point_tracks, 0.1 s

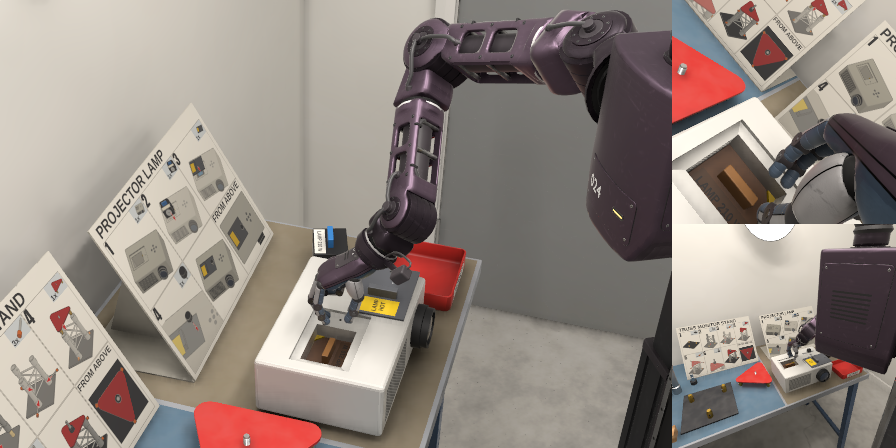R 2 138 1525, -2 83 56, -100 -5 4, 20, tips 12 23 105, 20 55 105, 5 56 106, -8 34 55, -18 32 50. Base. Camera 1926, 2 -82 -57
0: (337.7, 249.8, 1.458)
1: (349.6, 315.7, 1.524)
2: (323.0, 314.3, 1.526)
3: (0.012, 0.023, 0.105)
4: (0.020, 0.055, 0.105)
5: (0.005, 0.056, 0.106)
6: (-0.008, 0.034, 0.055)
7: (-0.018, 0.032, 0.050)
base: (0.000, 0.000, 0.000)

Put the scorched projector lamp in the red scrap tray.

0: (330.7, 255.4, 1.447)
1: (342.1, 322.6, 1.511)
2: (316.2, 318.0, 1.519)
3: (0.012, 0.023, 0.104)
4: (0.019, 0.056, 0.105)
5: (0.005, 0.056, 0.105)
